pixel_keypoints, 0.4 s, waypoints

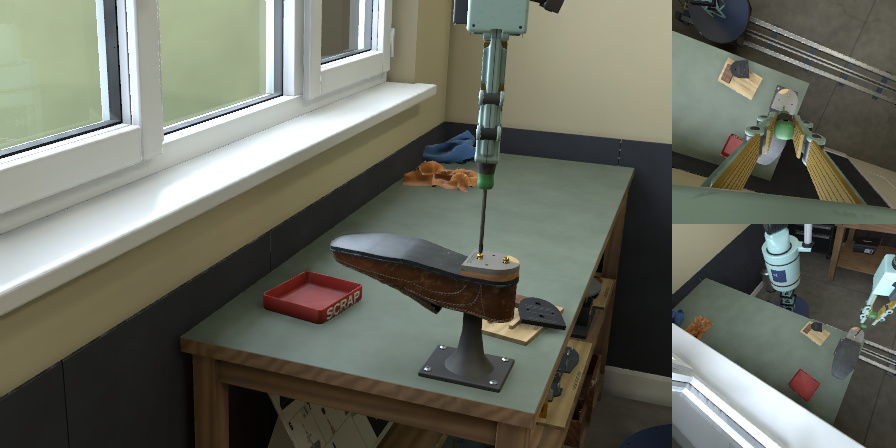R 222 -118 1291, -2 95 31, -18 30 -94, 31. Base. Camera 1429, 2 -95 -31

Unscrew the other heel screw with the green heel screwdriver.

R656254500654377487646379513 B500500500
